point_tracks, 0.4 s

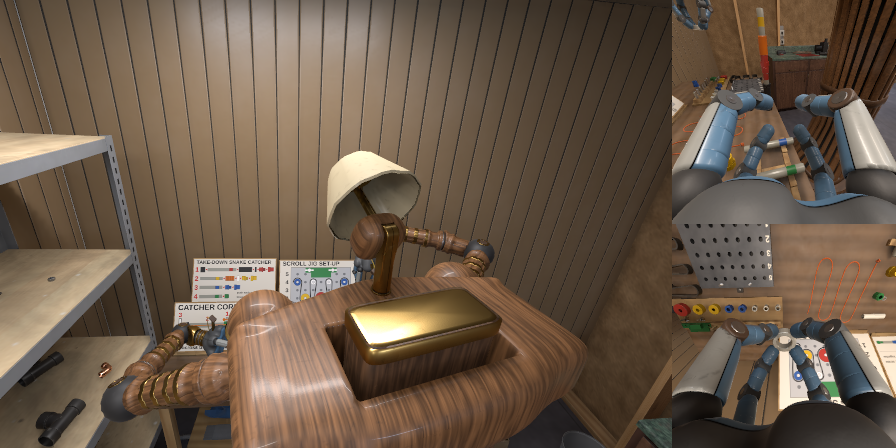R 132 274 1387, -5 91 40, -75 -30 58, 31, tips 0 -25 179, 26 0 179, 0 26 179, -25 1 179. L -334 477 1208, 98 15 -14, -7 -38 -92, 51, tips 0 35 179, 35 0 179, 0 -35 179, -35 0 178. Base. Camera 1127, 5 -92 -39
0: (367.7, 261.7, 1.339)
1: (369.8, 287.7, 1.372)
2: (360.4, 282.9, 1.401)
3: (0.000, -0.025, 0.179)
4: (0.026, 0.000, 0.179)
5: (0.000, 0.026, 0.179)
6: (-0.025, 0.001, 0.179)
10: (219.1, 340.8, 1.225)
11: (245.0, 347.0, 1.175)
12: (251.0, 347.3, 1.241)
13: (0.000, 0.035, 0.179)
14: (0.035, 0.000, 0.179)
15: (0.000, -0.035, 0.179)
16: (-0.035, 0.000, 0.178)
base: (0.000, 0.000, 0.000)

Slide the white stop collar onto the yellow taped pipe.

0: (361.4, 258.9, 1.248)
1: (362.4, 286.3, 1.284)
2: (355.3, 282.7, 1.306)
3: (-0.001, -0.018, 0.176)
4: (0.018, 0.001, 0.176)
5: (-0.001, 0.017, 0.175)
6: (-0.019, 0.000, 0.177)
10: (219.1, 340.8, 1.225)
11: (244.9, 347.0, 1.175)
12: (251.0, 347.3, 1.241)
14: (0.035, 0.001, 0.179)
15: (0.000, -0.036, 0.179)
